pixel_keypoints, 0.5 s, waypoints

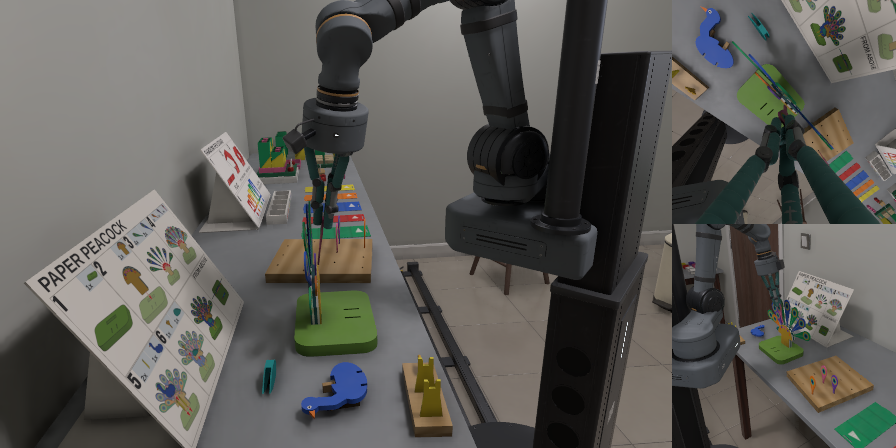R -20 -9 795, -10 86 49, -99 -7 -9, 8. Base. Camera 476, -4 -95 -32

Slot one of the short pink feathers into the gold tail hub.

R492400504492496504479495504 B500500500
